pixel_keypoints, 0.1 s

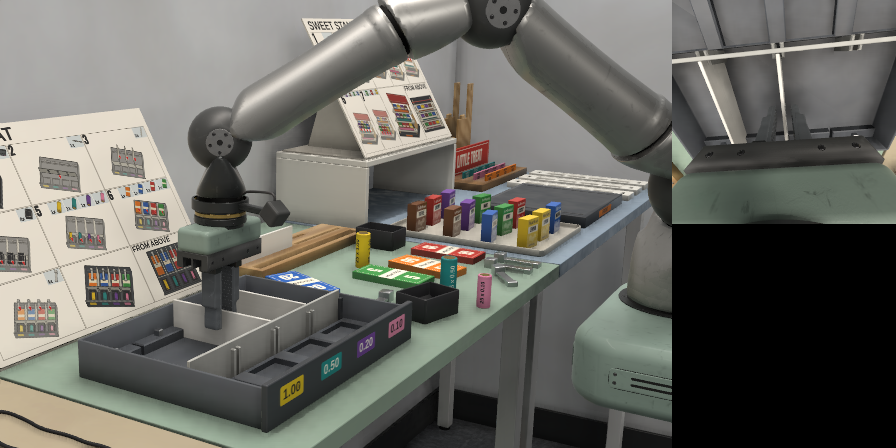R -144 115 1153, -2 98 22, -51 18 -84, 20. Base. Camera 415, 2 -97 -22

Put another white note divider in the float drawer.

R384496500395629502374643498
